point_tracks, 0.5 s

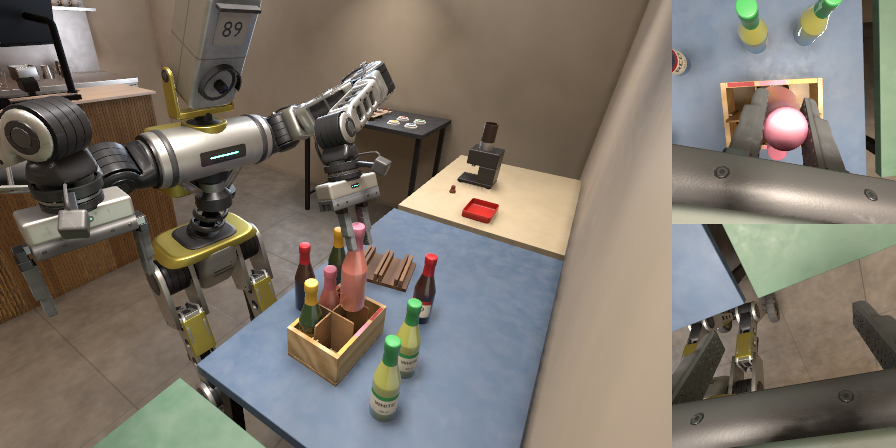R -316 80 492, -4 87 49, -68 34 -65, 110. L 44 33 691, 22 96 17, -78 28 -55, 28. Base. Camera 663, 4 -87 -49
0: (73.3, 202.5, 0.433)
1: (149.9, 262.7, 0.534)
2: (43.5, 305.8, 0.449)
10: (344.5, 178.4, 0.670)
11: (348.6, 244.4, 0.677)
12: (367.4, 236.7, 0.704)
base: (0.000, 0.000, 0.000)

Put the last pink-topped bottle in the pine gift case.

0: (73.2, 202.4, 0.433)
1: (149.8, 262.7, 0.534)
2: (43.4, 305.7, 0.449)
10: (343.4, 195.8, 0.688)
11: (349.3, 259.0, 0.699)
12: (363.8, 252.6, 0.719)
